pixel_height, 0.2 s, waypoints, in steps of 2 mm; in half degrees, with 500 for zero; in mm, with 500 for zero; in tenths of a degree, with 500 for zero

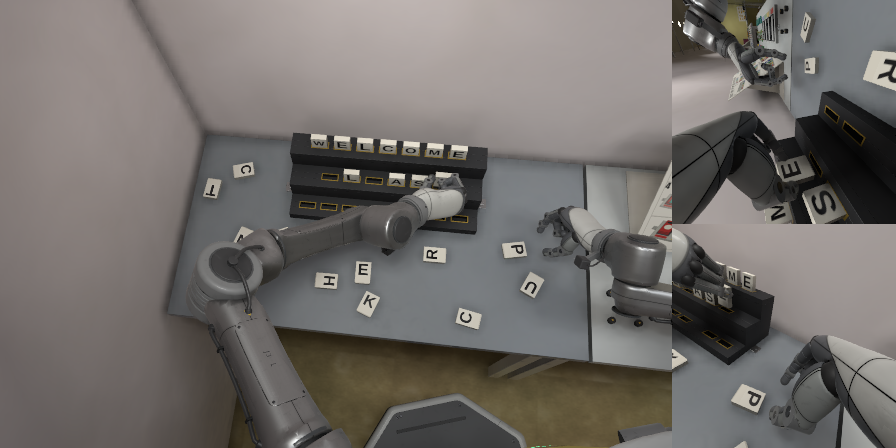R 381 1171 392, -36 93 -3, -8 0 100, 20, tips 14 26 134, 16 76 135, 7 47 80, -11 44 71. L 165 1111 508, 10 55 83, -99 0 12, 17, tips 15 -27 134, 17 -73 135, 7 -49 67, -11 -47 60. Base. Camera 2088, -5 94 35, 100 6 0

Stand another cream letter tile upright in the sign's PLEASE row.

R536241453500500500504t500496500i500504500m500500500r500500500 L443182486502500503485t500493499i501507498m500500500r500500500 B500500500
